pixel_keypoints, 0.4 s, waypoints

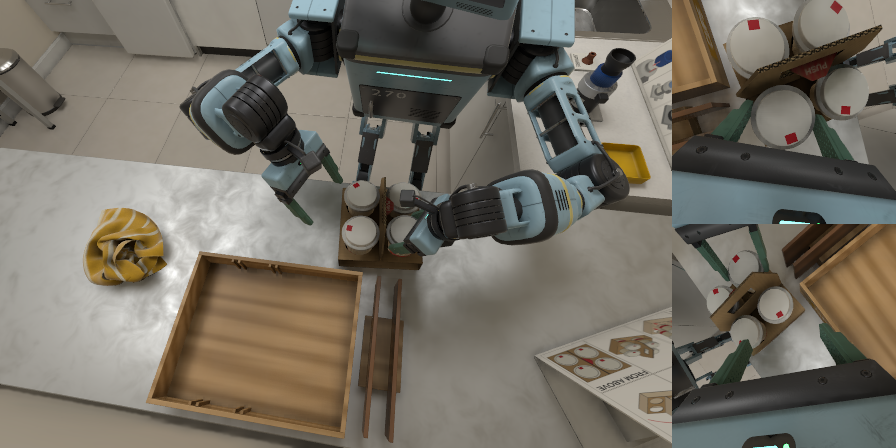R -28 -50 597, 43 56 71, -54 79 -29, 94. L 152 18 665, -31 16 94, 60 -73 32, 83. Base. Camera 726, -4 -43 -90

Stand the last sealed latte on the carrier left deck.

R452393501 L600504531580488528553546524 B500500500
